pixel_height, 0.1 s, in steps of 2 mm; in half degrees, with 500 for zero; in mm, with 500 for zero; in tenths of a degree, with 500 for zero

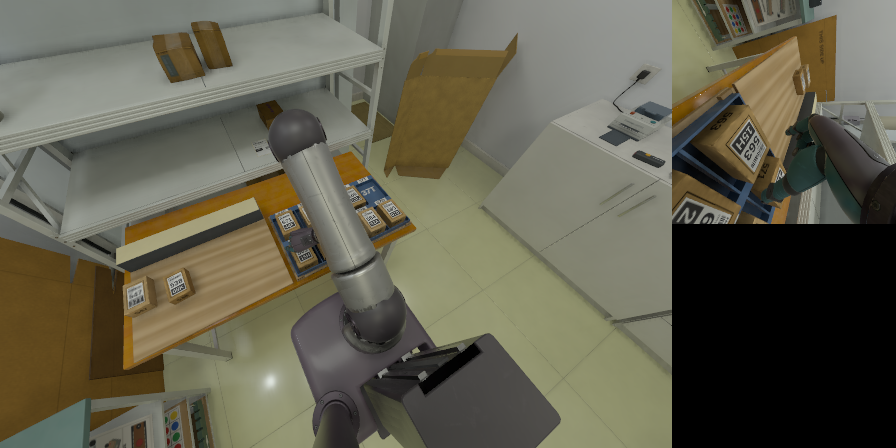R -141 755 423, -31 78 55, -87 0 -49, 63, tips 16 -6 125, 15 100 126, 7 43 74, -10 41 64, -22 40 57. Base. Camera 1620, 0 83 56, 100 0 0

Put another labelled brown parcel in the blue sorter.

R280246433500499500499t499500500i500500500m500500500r500500502l500500502
